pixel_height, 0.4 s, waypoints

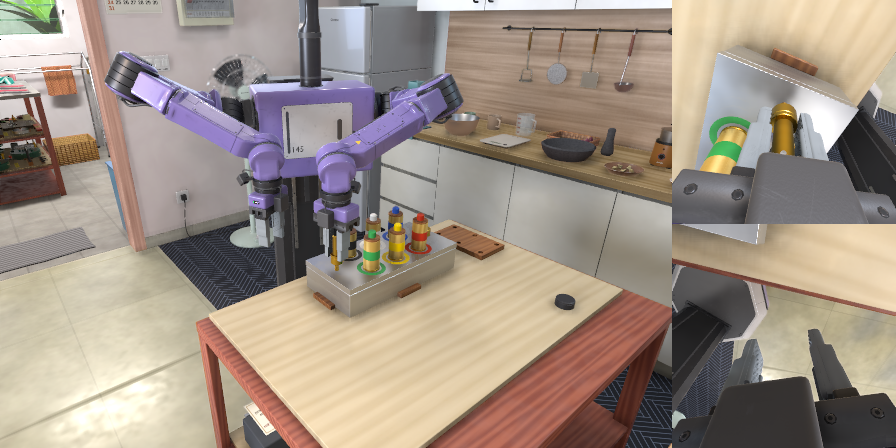R -162 497 1010, 0 100 0, -47 0 -88, 48. L -2 497 926, 0 100 0, -76 0 65, 26. Base. Camera 634, 0 42 91, 100 1 0

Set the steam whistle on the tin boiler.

R271235137500500500500 L336258119500499500490 B500500500
